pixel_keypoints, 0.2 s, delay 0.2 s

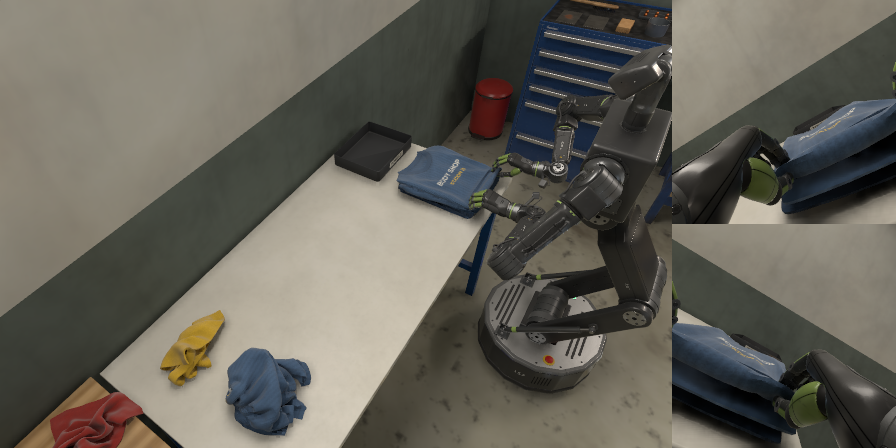R 640 -207 1837, -62 31 72, -60 -78 -18, 6, tips 17 38 123, 21 60 125, 4 59 125, -13 58 122, -28 59 109. L 526 -79 1727, -47 14 87, 66 70 25, 6, tips 14 -38 123, 21 -59 125, 4 -60 125, -12 -57 122, -28 -58 110. Base. Camera 1294, -6 -68 -73

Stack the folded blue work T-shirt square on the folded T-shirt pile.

R687402498662427499656413497t497489501i500506500m499507501r500508499l501509500 L664457498642473499635460497t501511502i500493501m500494500r500491500l500490500 B500500500
